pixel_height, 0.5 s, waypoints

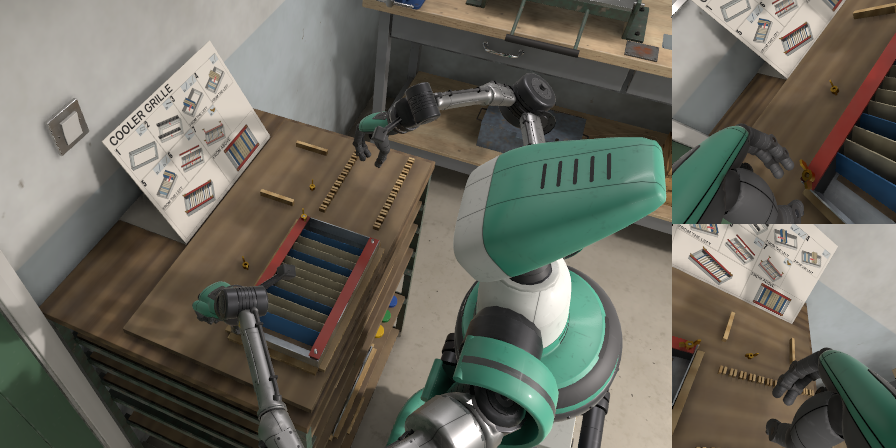R 89 889 972, 1 100 0, -72 1 70, 22, tips 15 28 125, 24 65 125, 6 65 125, -10 40 66, -22 39 60. L -196 992 615, 1 100 0, 66 -1 -75, 32, tips 15 -23 124, 24 -70 125, 6 -69 125, -10 -40 66, -21 -39 59. Base. Camera 1080, 1 75 66, 100 -1 0

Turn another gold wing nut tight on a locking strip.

R371157191500498500499t500500500i500500500m500500500r500500500l500499500 L234320078500492501500t500500500i500501500m500499500r500500499l500500500 B500500500
